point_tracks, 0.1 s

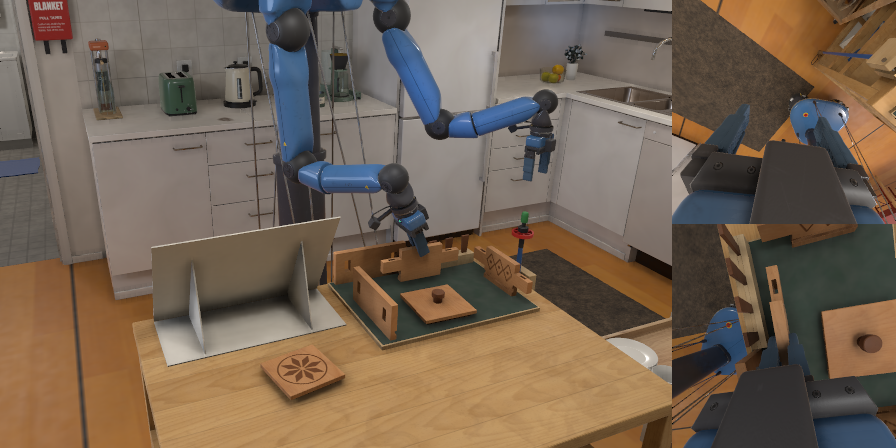R 223 65 1637, 37 79 49, 37 36 -85, 16. L 627 -161 1963, 0 92 39, -68 29 -68, 94. Base. Camera 809, 1 -92 -39
0: (405.7, 211.2, 1.578)
1: (416.7, 245.1, 1.652)
2: (423.3, 250.5, 1.622)
10: (539.5, 134.6, 1.916)
11: (526.0, 176.2, 1.925)
12: (542.7, 167.7, 2.002)
base: (0.000, 0.000, 0.000)

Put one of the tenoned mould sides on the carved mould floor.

0: (406.2, 200.5, 1.552)
1: (419.0, 236.8, 1.619)
2: (422.5, 239.9, 1.601)
10: (539.4, 134.5, 1.916)
11: (525.9, 176.1, 1.925)
12: (542.6, 167.7, 2.002)
